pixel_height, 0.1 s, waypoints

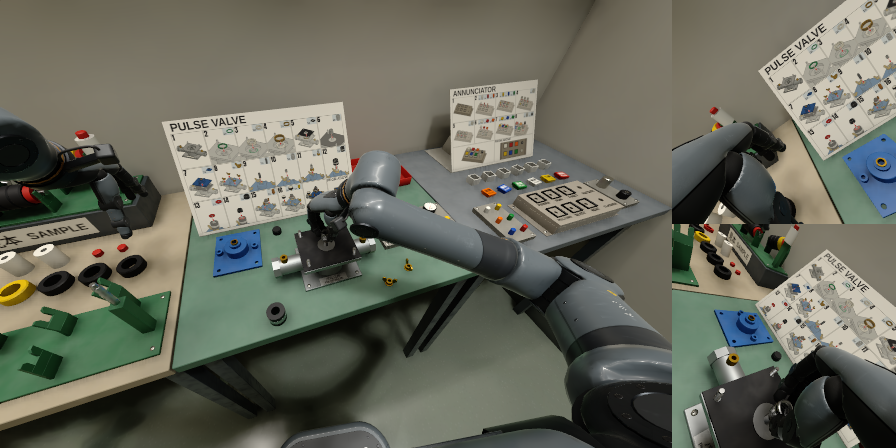R -25 415 384, -1 100 1, -74 -1 67, 14, tips 16 32 123, 25 62 124, 6 63 124, -13 42 57. L -390 302 339, 1 100 1, 39 0 -92, 96, tips 17 13 122, 29 -106 123, 6 -107 125, -18 -107 121. Base. Head -8 45. Camera 536, 0 71 71, 100 0 0

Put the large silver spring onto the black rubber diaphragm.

R324233119500500500486t501506498i500496499m500496499r500501499 L130209233 B500500500 E496500
